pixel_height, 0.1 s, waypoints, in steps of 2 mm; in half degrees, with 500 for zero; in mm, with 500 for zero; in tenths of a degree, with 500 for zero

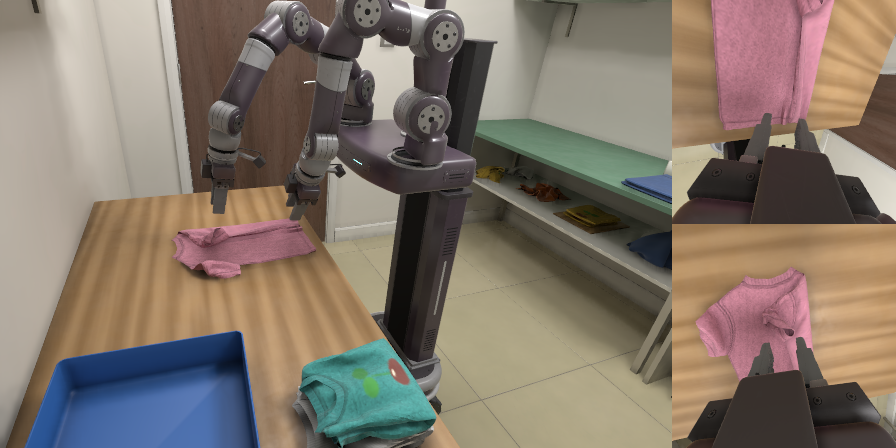R -275 432 926, -18 98 4, -36 -10 93, 34. L -85 446 948, -30 88 37, -29 -45 85, 35. Base. Camera 1326, 2 45 89, 100 -5 0

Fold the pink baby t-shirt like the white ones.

R222198448497500494500 L292212443501500503500 B500500500
